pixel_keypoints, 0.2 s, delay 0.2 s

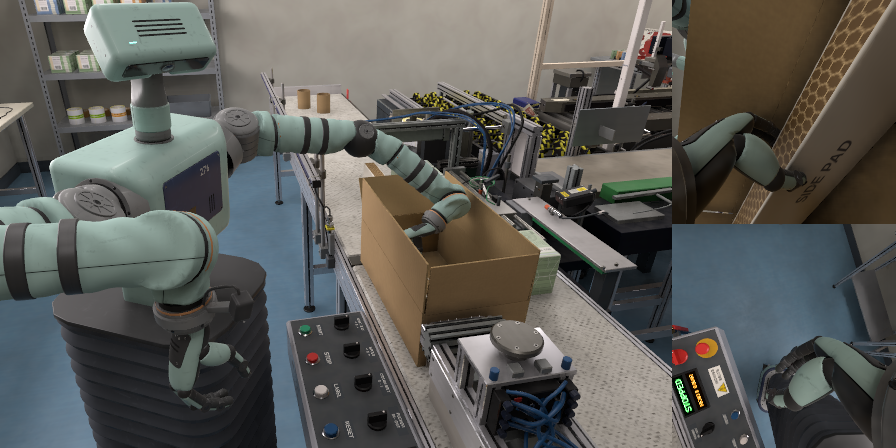R -124 194 597, 51 50 70, -60 79 -12, 24, tips 12 21 104, 18 58 105, 3 58 105. L 173 101 1255, -17 98 6, 94 15 32, 38, tips 12 -12 105, 17 -63 105, 3 -63 105. Base. Camera 780, 0 -89 -46

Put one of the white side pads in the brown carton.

R322692500407718499387759500t500500500m501500500 L576493503575563501560560505t501480496i500512497m500508498 B500500500
